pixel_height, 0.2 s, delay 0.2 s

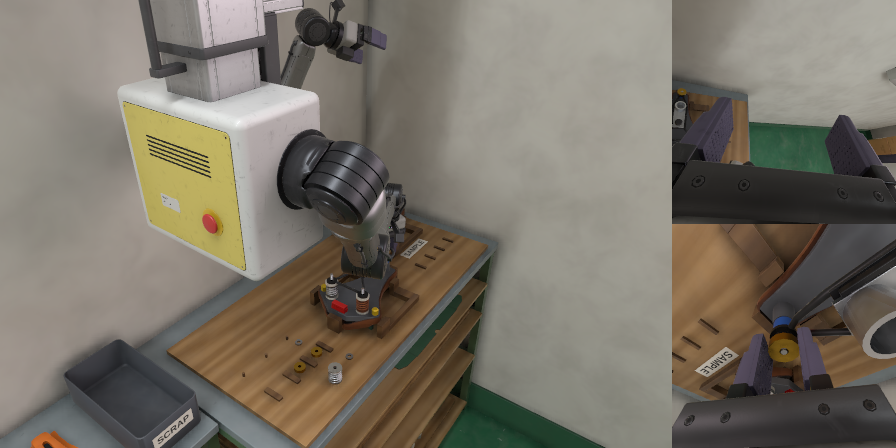R 137 820 1250, 0 100 0, -91 0 -41, 29. L 85 281 1381, 84 39 39, 54 -49 -68, 94. Base. Camera 972, -1 51 86, 100 1 0

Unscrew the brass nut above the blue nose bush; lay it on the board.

R385246152500419499487 L369048691
